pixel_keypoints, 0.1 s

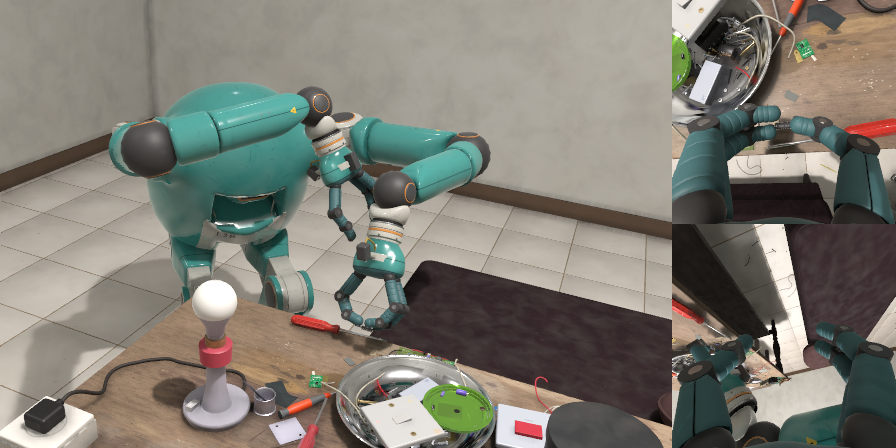R 52 -3 1255, 40 89 20, 60 -43 68, 70, tips 0 -44 146, 12 43 147, -12 43 147. L 47 171 1096, -22 96 -15, -86 -12 50, 11, tips 0 15 129, 12 -11 130, -12 -15 131. Camera 663, 6 -90 -42

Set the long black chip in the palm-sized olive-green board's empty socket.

R510437481521542479550508483t500500499i500500500m500500500 L569551503547655501562660503t500498499i500500500m500503499
